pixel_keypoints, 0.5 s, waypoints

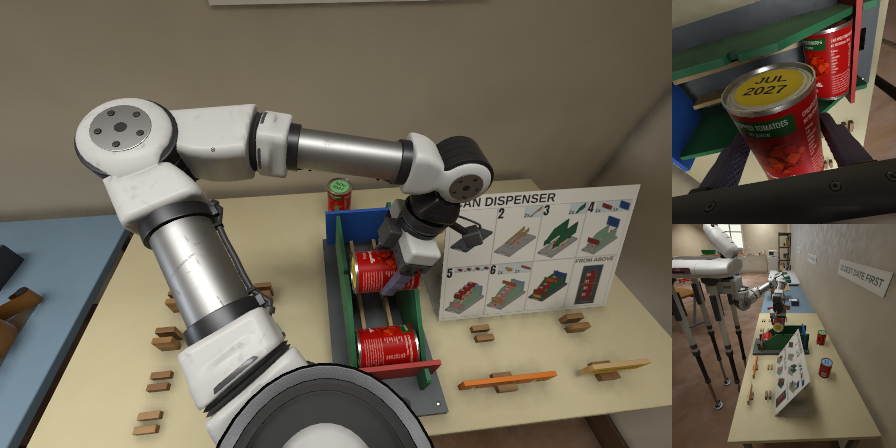R 88 80 503, -29 66 70, 8 74 -67, 74. Base. Head -5 48. Camera 650, 0 -67 -74

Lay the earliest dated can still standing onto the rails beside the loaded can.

R570540626539566595547622621 B500500500 E500500
